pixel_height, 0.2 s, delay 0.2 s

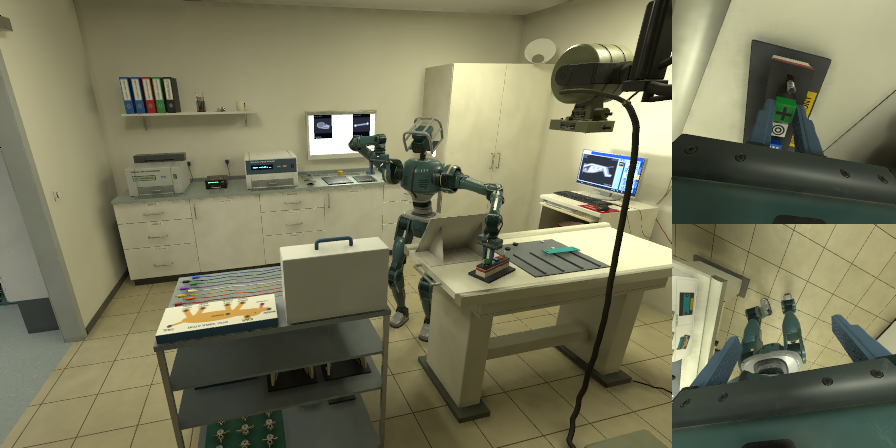R 267 447 2192, 0 100 0, -77 0 63, 110. L 757 778 1614, 1 100 0, -56 0 83, 23. Base. Camera 876, 0 34 94, 100 1 0

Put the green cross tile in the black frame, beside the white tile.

R378172429 L486260089500500500492 B500500500
